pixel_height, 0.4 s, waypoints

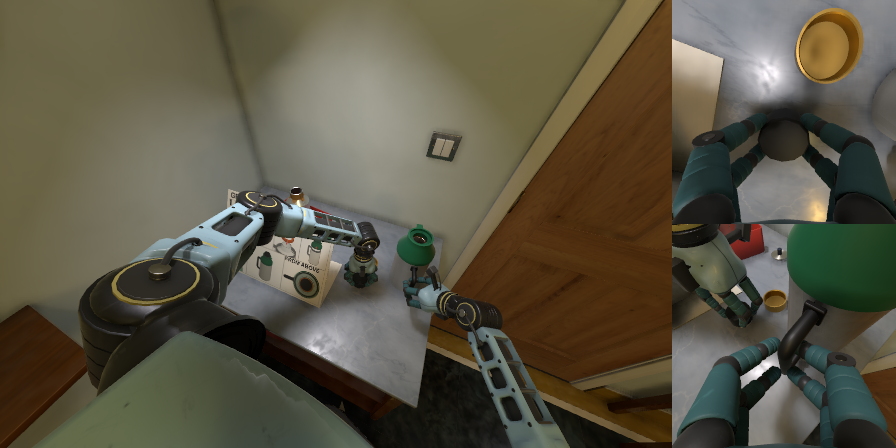R 229 621 344, -31 67 67, 91 0 42, 5, tips 18 -11 131, 19 11 132, -19 11 131, -19 -11 131. L 84 696 420, 0 100 0, 100 0 -8, 33, tips 19 24 130, 19 -25 130, -19 -25 131, -19 25 130. Base. Head 40 45. Camera 734, 0 71 70, 100 0 0

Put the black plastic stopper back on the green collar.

R410287112500500500499t500501500i500500499m500498500r500500500 L361271076500468500485t499479492i500533485m500534485r500466485 B500500500 E500500
